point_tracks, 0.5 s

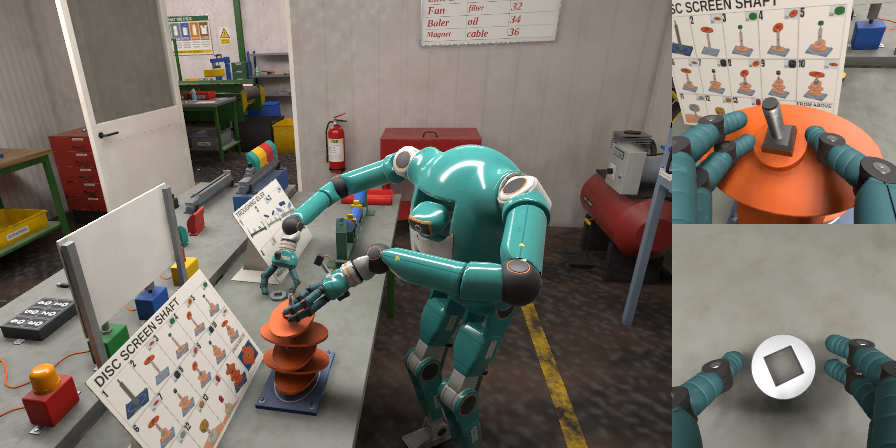R -197 232 1499, -19 96 -20, -96 -14 22, 69, tips 0 -44 146, 12 43 147, -12 43 146. L -101 198 1057, -85 51 13, 2 -23 97, 45, tips 0 27 147, 12 -39 147, -12 -32 149. Base. Camera 1580, -4 -92 -38
0: (284.4, 257.0, 1.524)
1: (289.3, 293.9, 1.489)
2: (264.6, 289.3, 1.509)
3: (0.000, -0.044, 0.146)
4: (0.012, 0.043, 0.147)
5: (-0.012, 0.043, 0.146)
10: (335.7, 281.6, 1.041)
11: (294.2, 300.7, 1.089)
12: (291.3, 311.9, 1.025)
13: (0.000, 0.027, 0.147)
14: (0.012, -0.039, 0.147)
15: (-0.012, -0.032, 0.149)
base: (0.000, 0.000, 0.000)

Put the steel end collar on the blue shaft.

0: (284.5, 257.8, 1.524)
1: (286.3, 294.2, 1.493)
2: (267.6, 290.5, 1.508)
3: (0.000, -0.029, 0.145)
4: (0.012, 0.042, 0.147)
5: (-0.012, 0.028, 0.147)
10: (335.6, 281.6, 1.041)
11: (293.8, 301.9, 1.082)
12: (291.5, 310.5, 1.033)
13: (0.000, 0.018, 0.145)
15: (-0.012, -0.019, 0.147)
